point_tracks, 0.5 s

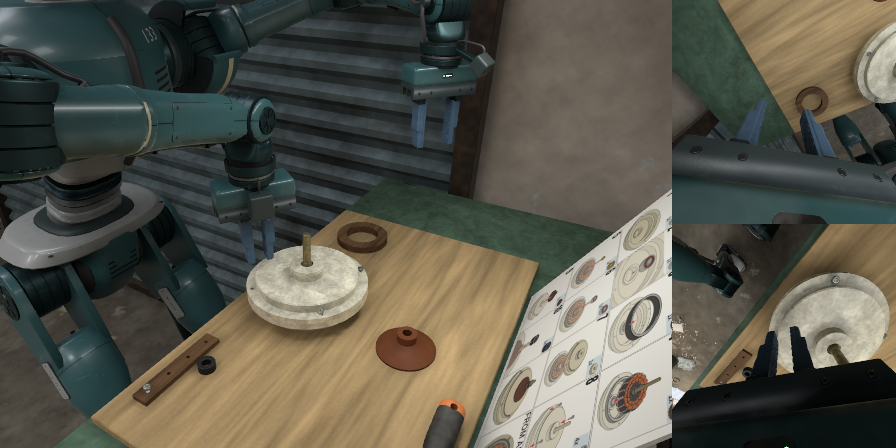R -116 42 735, 0 87 50, 91 -21 36, 17. L 162 -144 813, 0 87 49, -94 16 -29, 45. Base. Camera 1318, 0 -87 -49
0: (251.1, 178.5, 0.675)
1: (246.1, 253.9, 0.728)
2: (270.1, 248.2, 0.741)
10: (439.6, 62.5, 0.754)
11: (414.6, 138.9, 0.803)
12: (448.9, 134.5, 0.822)
base: (0.000, 0.000, 0.000)

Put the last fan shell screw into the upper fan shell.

0: (179.9, 226.3, 0.584)
1: (179.6, 311.0, 0.632)
2: (207.4, 299.4, 0.653)
10: (439.7, 62.5, 0.754)
11: (414.8, 138.8, 0.804)
12: (449.1, 134.5, 0.823)
